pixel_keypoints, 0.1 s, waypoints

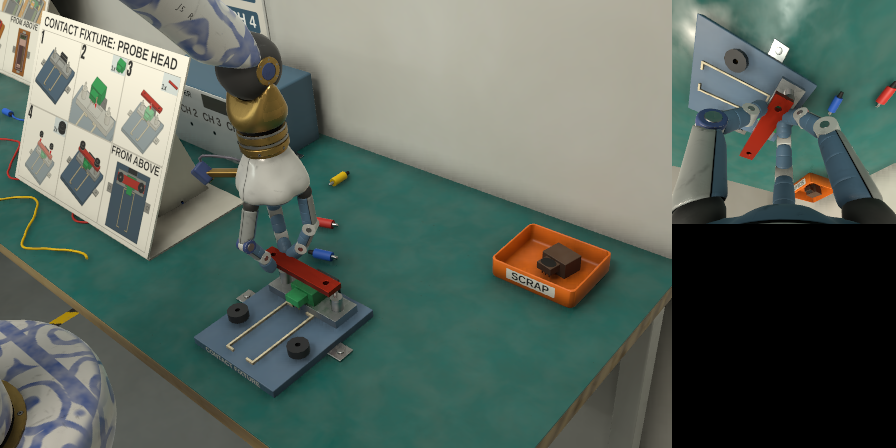R -63 34 973, 13 83 54, 69 -47 56, 11, tips 0 -29 146, 5 3 146, -5 3 146. Base. Camera 651, -11 -82 -57

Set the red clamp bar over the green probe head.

R439415509445546506467524510t500521491i476487479m525486479 B500500500
